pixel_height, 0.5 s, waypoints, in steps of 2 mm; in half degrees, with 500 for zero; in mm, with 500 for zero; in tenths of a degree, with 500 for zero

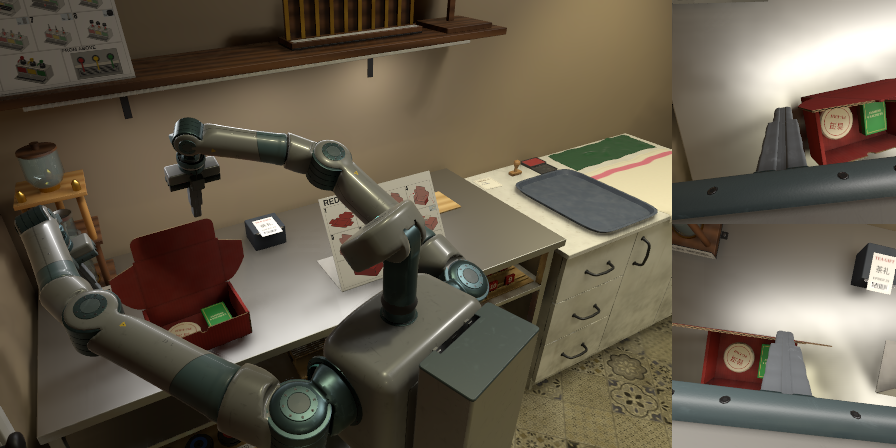R -400 669 1179, -17 94 29, 87 0 50, 0. L -654 814 1029, 14 95 27, 86 -26 44, 0. Base. Camera 1871, -1 52 85, 100 3 0

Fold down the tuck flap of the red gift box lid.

R200226586496500498501 L096288528500500500501 B500501500
